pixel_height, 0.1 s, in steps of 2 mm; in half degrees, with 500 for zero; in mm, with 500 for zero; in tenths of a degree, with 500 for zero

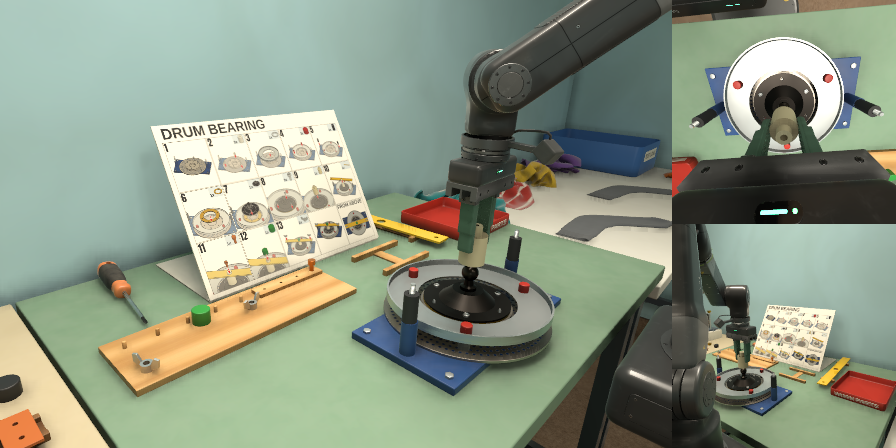R 208 254 643, 0 100 0, -70 0 -72, 36. Base. Camera 1239, 1 34 94, 100 -2 0

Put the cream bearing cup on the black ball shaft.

R473242490500500500464 B500500500
